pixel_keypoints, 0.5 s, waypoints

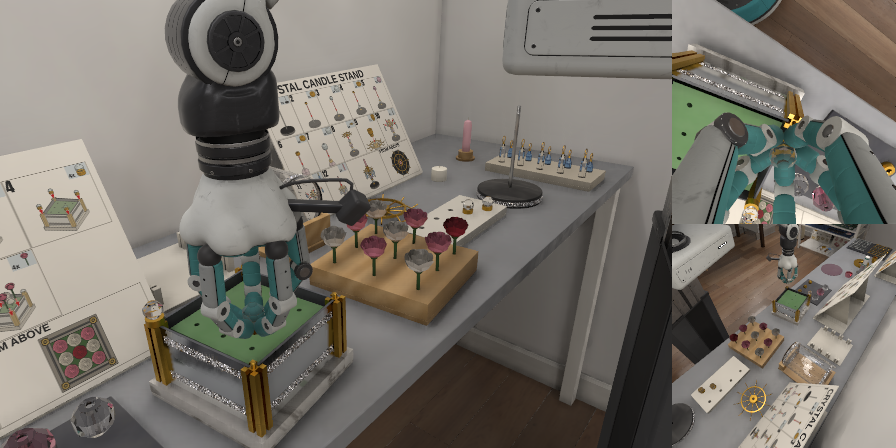R -78 89 485, 3 91 42, -90 21 -39, 13, tips 0 -14 144, 13 -4 144, 8 12 144, -8 12 145, -14 -4 144. Base. Camera 431, -3 -91 -41

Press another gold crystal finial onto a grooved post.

R400502497432664498394681494t500522484i470511475m481473473r519471471l532511473 B500500500
